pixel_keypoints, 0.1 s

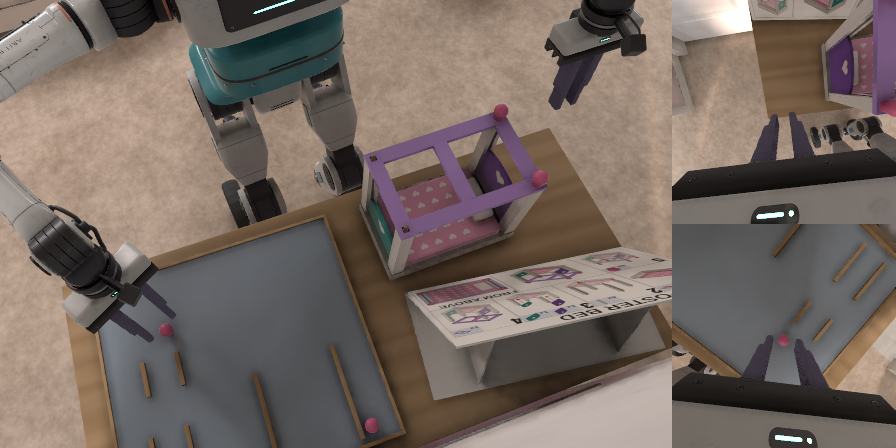R -303 167 911, 20 53 83, -64 71 -30, 40. L 400 -222 947, 5 48 87, -94 32 -12, 20. Base. Camera 963, -1 -40 -92

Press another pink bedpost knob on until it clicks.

R287605515 L750232500 B500500500
